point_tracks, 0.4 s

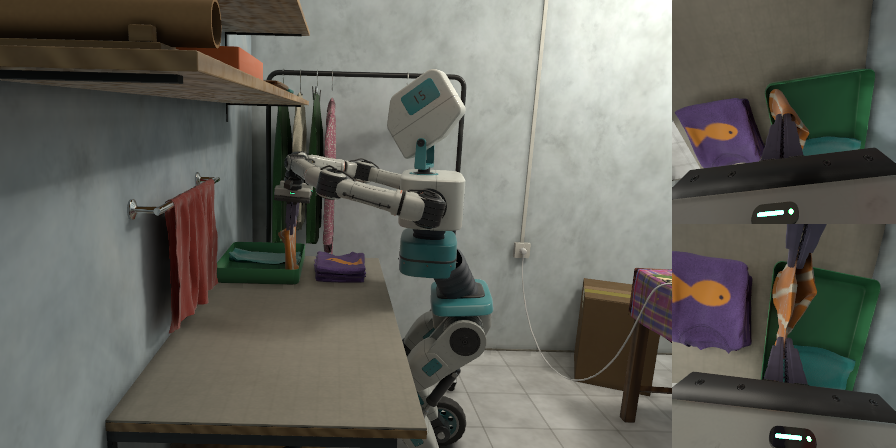R -173 -2 2115, -10 99 7, -99 -10 -1, 3. L -173 27 1975, -10 96 27, -100 -10 -2, 2. Base. Camera 1349, 3 -98 -20
0: (294.7, 192.8, 2.107)
1: (294.8, 222.9, 2.115)
2: (289.0, 222.3, 2.115)
10: (291.2, 199.1, 1.943)
11: (285.8, 229.9, 1.975)
12: (291.7, 230.4, 1.976)
base: (0.000, 0.000, 0.000)

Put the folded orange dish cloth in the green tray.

0: (294.0, 194.4, 2.110)
1: (293.8, 224.4, 2.118)
2: (288.2, 223.8, 2.118)
10: (290.4, 201.0, 1.944)
11: (284.7, 231.7, 1.976)
12: (290.5, 232.3, 1.977)
